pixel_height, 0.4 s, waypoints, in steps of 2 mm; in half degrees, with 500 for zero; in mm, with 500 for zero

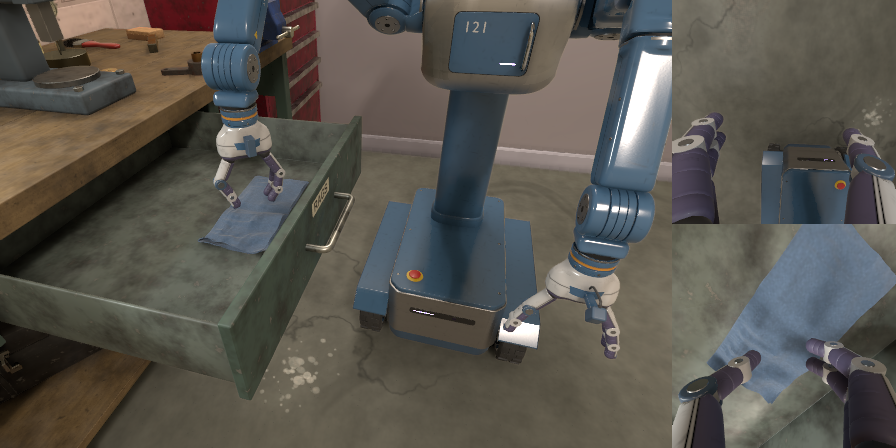R -168 403 647, -1 100 0, 88 1 47, 49, tips 0 -34 146, 12 32 147, -12 32 147. L 352 547 427, -2 100 -5, -96 -1 30, 126, tips 0 75 145, 12 -74 147, -12 -74 147. Camera 1085, -2 59 81, 100 3 0

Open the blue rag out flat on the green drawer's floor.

R260198339500536499473t500518496i500487497m500486497 L558333269500500500500
